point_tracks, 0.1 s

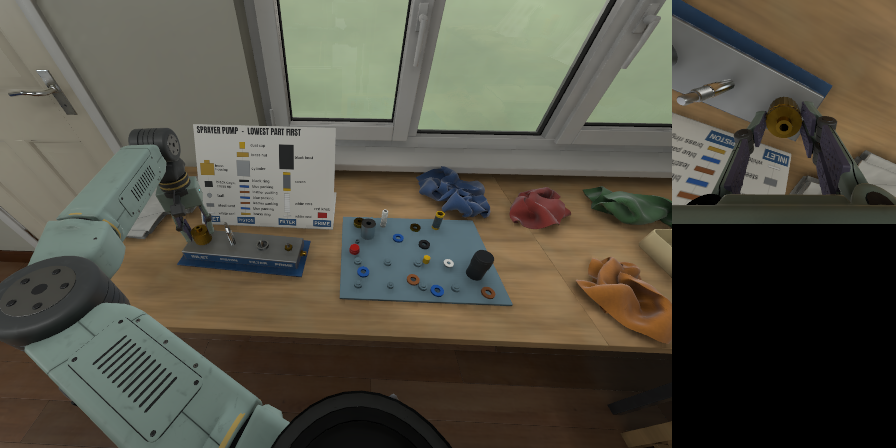R -371 15 714, 0 72 69, -94 24 -25, 43. Base. Camera 1320, 0 -72 -69
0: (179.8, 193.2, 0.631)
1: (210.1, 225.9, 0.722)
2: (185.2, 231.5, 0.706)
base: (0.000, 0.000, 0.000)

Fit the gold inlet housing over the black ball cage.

0: (180.1, 193.3, 0.632)
1: (208.3, 226.5, 0.721)
2: (187.7, 230.9, 0.709)
